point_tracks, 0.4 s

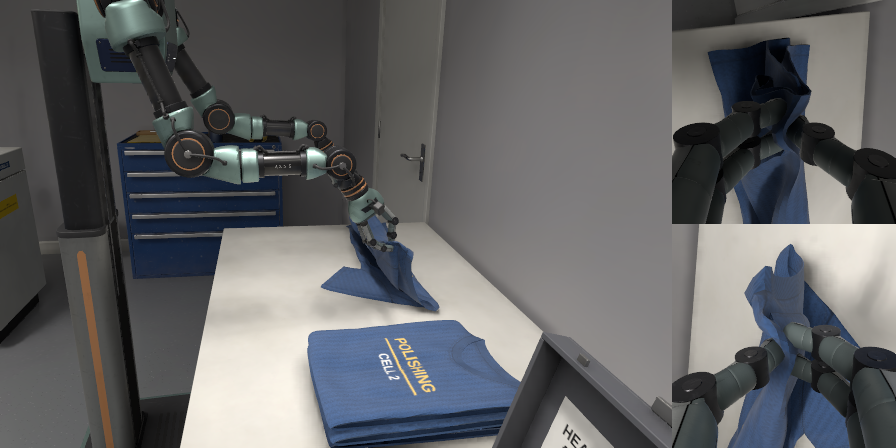R 126 46 1159, 51 78 35, -75 61 -27, 0, tips 0 -7 145, 12 7 146, -12 7 146. L 50 -130 1704, 51 78 35, 86 -48 -19, 0, tips 0 8 145, 12 -5 146, -12 -5 146. Base. Camera 559, 2 -95 -31
0: (363.0, 202.4, 1.117)
1: (390.7, 239.7, 1.161)
2: (384.7, 244.9, 1.156)
3: (0.000, -0.007, 0.145)
4: (0.012, 0.007, 0.146)
5: (-0.012, 0.007, 0.146)
10: (331.7, 157.8, 1.662)
11: (351.7, 184.7, 1.702)
12: (346.8, 187.5, 1.706)
13: (0.000, 0.008, 0.145)
14: (0.012, -0.005, 0.146)
15: (-0.012, -0.005, 0.146)
base: (0.000, 0.000, 0.000)

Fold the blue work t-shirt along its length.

0: (347.1, 212.6, 1.118)
1: (376.6, 248.6, 1.163)
2: (370.7, 254.0, 1.157)
3: (0.000, 0.020, 0.128)
4: (0.012, -0.012, 0.135)
5: (-0.012, -0.014, 0.135)
10: (321.7, 164.6, 1.663)
11: (342.6, 190.7, 1.703)
12: (337.8, 193.6, 1.708)
13: (0.000, -0.020, 0.128)
14: (0.012, 0.016, 0.135)
15: (-0.012, 0.016, 0.135)
